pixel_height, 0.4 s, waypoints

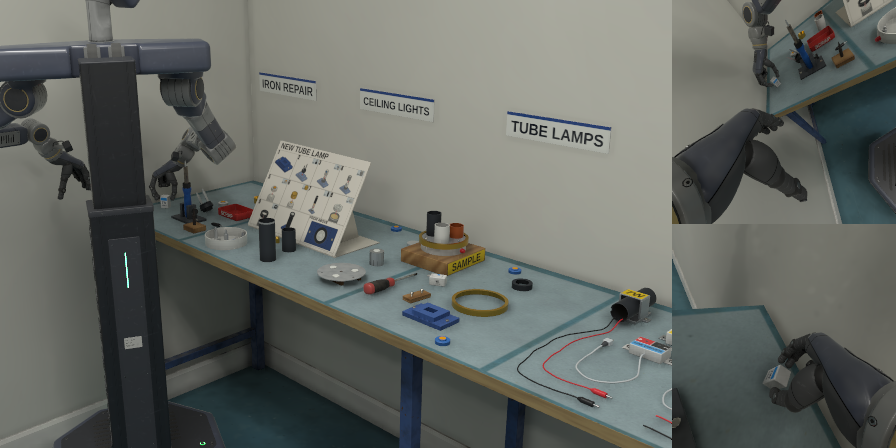R -608 816 2809, 0 100 0, -98 0 21, 40, tips 15 19 124, 23 74 125, 6 75 125, -10 40 66, -21 39 60. L -810 699 2467, 0 100 0, -51 0 -86, 96, tips 15 12 123, 21 -106 124, 4 -106 125, -13 -107 122, -28 -104 102. Base. Camera 858, 0 31 95, 100 0 0

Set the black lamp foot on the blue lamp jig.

R164196038500500500484t500512500i500489500m500488500r500500500l501500500 L075190158 B500500500
